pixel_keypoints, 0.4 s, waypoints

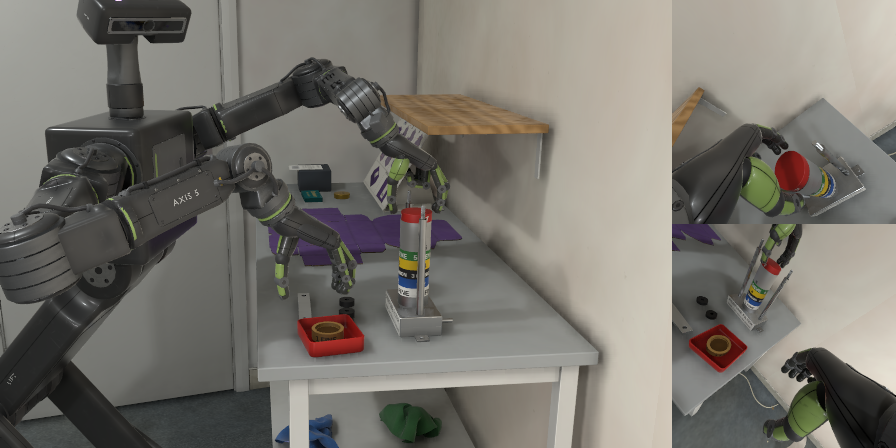R -37 95 1107, 1 96 27, 92 -11 37, 71, tips 15 4 124, 21 90 126, 4 90 125, -12 90 122, -27 90 109. L 148 -34 1352, 1 96 27, -99 4 -11, 66, tips 15 -6 124, 24 -87 125, 7 -87 125, -10 -41 65, -22 -40 59. Base. Camera 558, 0 -96 -27

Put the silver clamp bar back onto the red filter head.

R473478500448598501501586499t500500500i500500500m500500500r500500500l500502500 L554366493530464494575461494t500501500i500500500m500500500r500501502l500500500 B500500500
